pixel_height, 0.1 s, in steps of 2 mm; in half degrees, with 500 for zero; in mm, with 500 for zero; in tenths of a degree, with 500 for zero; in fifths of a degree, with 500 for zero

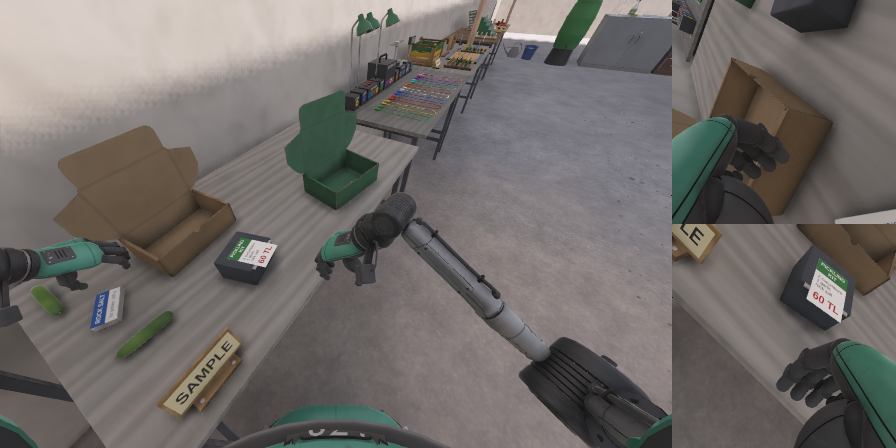R 14 461 279, 13 99 -4, -92 14 35, 58, tips 15 10 124, 21 83 125, 4 83 125, -12 84 122, -27 86 109. L -551 487 302, -27 94 22, -68 -2 -74, 68, tips 15 -5 124, 21 -88 125, 4 -88 125, -13 -89 122, -26 -87 110. Base. Head 0 43. Camera 1377, 0 72 69, 100 0 0

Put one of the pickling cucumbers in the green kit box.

R341276458500500500501t500500500i500500500m500500500r500500500 L079277442501481502500t500499500i500500500m500500500r500500500l499496499 B500500500
